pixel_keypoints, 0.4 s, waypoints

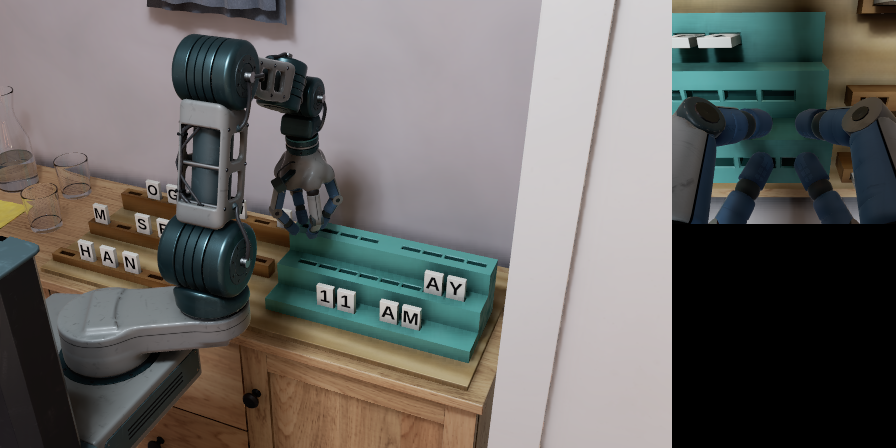R -55 -1 1488, 3 85 53, -35 -49 80, 33, tips 0 -26 157, 25 0 157, 0 26 157, -26 0 157. Base. Camera 917, -1 -86 -51

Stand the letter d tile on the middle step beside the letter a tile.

R395403555404493550396473552t500500500i500500500m500500500r500500499
